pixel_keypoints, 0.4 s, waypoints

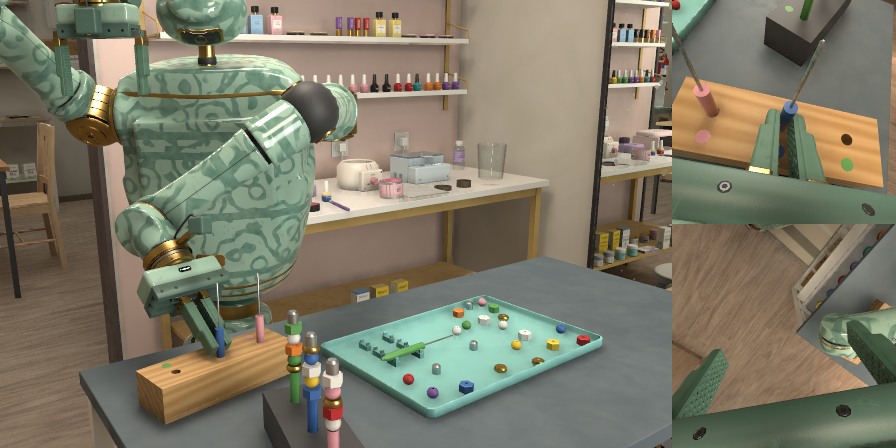R -355 -210 991, 1 97 23, 100 1 -9, 110. L -157 155 848, 55 73 -41, -73 17 -67, 9. Base. Camera 410, -1 -97 -23

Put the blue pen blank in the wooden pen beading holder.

R262173500 L340571500367681495394667505 B500500500
